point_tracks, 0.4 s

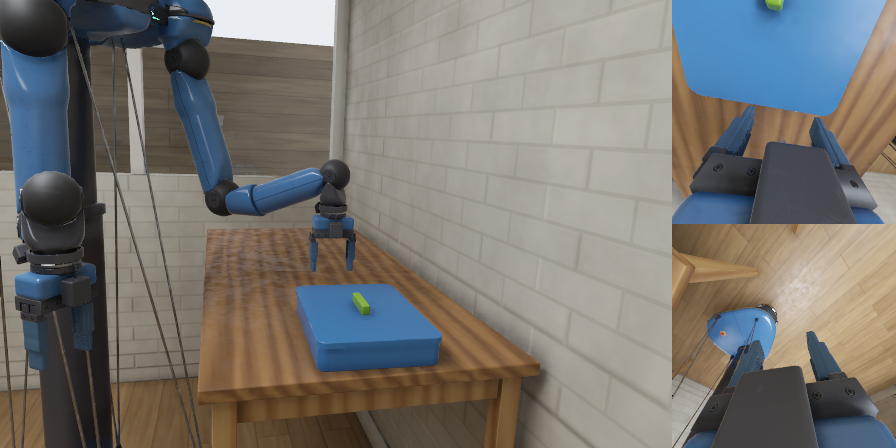R -399 184 724, -4 98 18, -36 15 -92, 62. L -11 102 1231, -4 98 18, -98 0 -20, 80. Base. Camera 434, 4 -98 -18
0: (55.9, 269.9, 0.702)
1: (84.4, 339.0, 0.762)
2: (34.9, 361.1, 0.686)
10: (332.2, 216.5, 1.209)
11: (310.4, 264.7, 1.220)
12: (350.1, 264.0, 1.241)
base: (0.000, 0.000, 0.000)

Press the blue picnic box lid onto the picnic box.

done
